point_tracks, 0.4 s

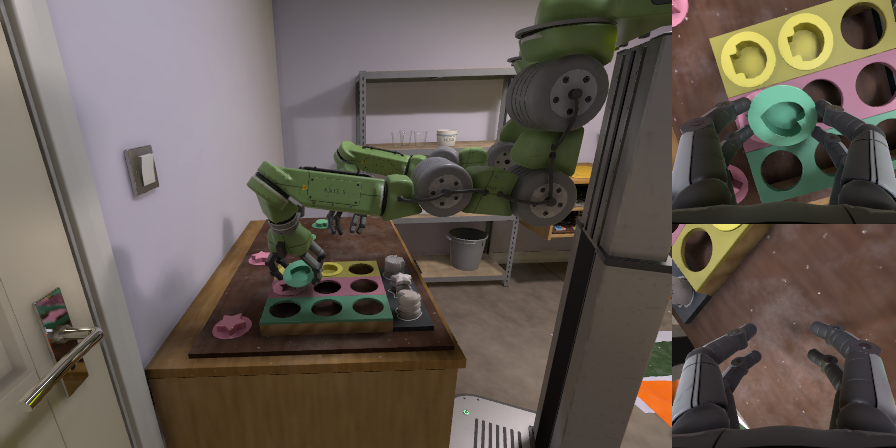R 33 20 1100, -2 99 -12, -77 6 64, 59, tips 18 -38 147, 18 37 147, -18 37 147, -18 -37 146. L -85 113 798, 13 74 66, 96 8 -28, 70, tips 18 42 147, 18 -45 147, -18 -45 147, -18 42 147. Base. Camera 456, -3 -95 -33
0: (345.8, 192.8, 1.114)
1: (354.9, 228.4, 1.075)
2: (335.8, 229.6, 1.125)
3: (0.018, -0.038, 0.147)
4: (0.018, 0.037, 0.147)
5: (-0.018, 0.037, 0.147)
6: (-0.018, -0.037, 0.146)
10: (287.6, 234.5, 0.718)
11: (317.0, 273.2, 0.785)
12: (281.6, 268.5, 0.810)
13: (0.018, 0.042, 0.147)
14: (0.018, -0.045, 0.147)
15: (-0.018, -0.045, 0.147)
16: (-0.018, 0.042, 0.147)
base: (0.000, 0.000, 0.000)

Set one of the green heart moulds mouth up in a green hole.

0: (345.6, 187.2, 1.073)
1: (356.5, 225.4, 1.076)
2: (336.5, 222.8, 1.122)
10: (280.5, 232.2, 0.686)
11: (303.7, 281.2, 0.735)
12: (269.0, 283.4, 0.733)
13: (0.018, 0.037, 0.147)
14: (0.018, -0.040, 0.147)
15: (-0.018, -0.040, 0.147)
16: (-0.018, 0.039, 0.147)
